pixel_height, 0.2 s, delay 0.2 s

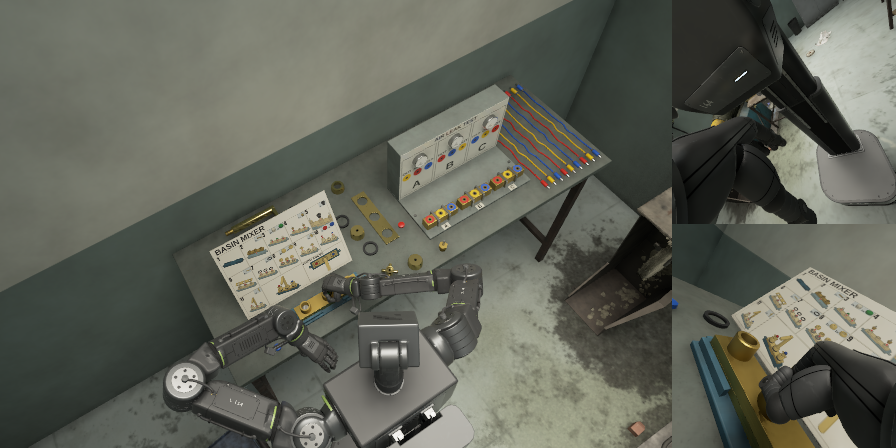R -165 1639 728, -38 92 7, -84 -38 39, 0, tips 32 37 66, 15 38 104, 5 34 54, -8 32 49, -19 31 45. L -173 1472 447, 0 100 1, -86 -1 52, 78, tips 12 7 104, 18 -82 106, 4 -85 105, -10 -85 102, -24 -85 87. Base. Camera 1692, -7 85 52, 100 8 0

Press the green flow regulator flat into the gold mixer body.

R325294045500500499500t500500500i500500500m500500500r500500500l500500500 L315360220500500500499t500500500i500497499m500500500r500500500l500500500 B500500500
